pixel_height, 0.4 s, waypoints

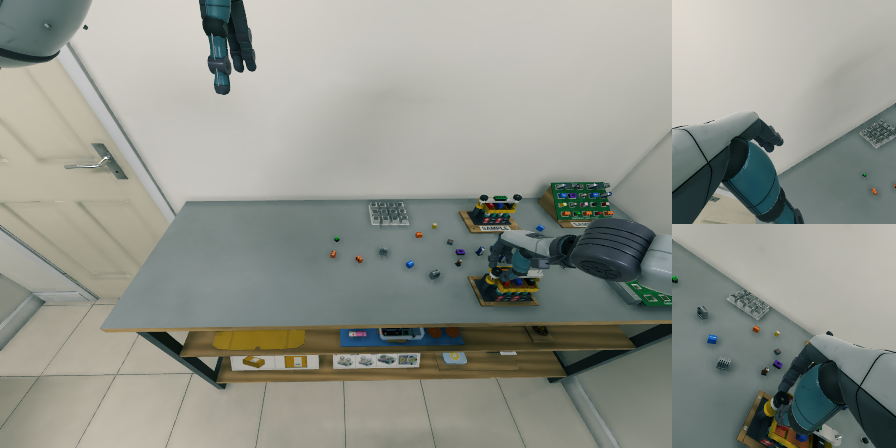R 437 535 375, 0 100 0, -2 0 100, 7, tips 16 39 153, 26 79 155, 9 55 88. L -168 96 466, 0 100 0, 2 0 -100, 119, tips 21 14 152, 30 -130 154, 6 -130 154. Base. Camera 648, 0 70 72, 100 0 0

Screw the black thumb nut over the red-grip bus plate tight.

R499269113500500500508t504494500i498505500m500500500 L234069553 B500500500
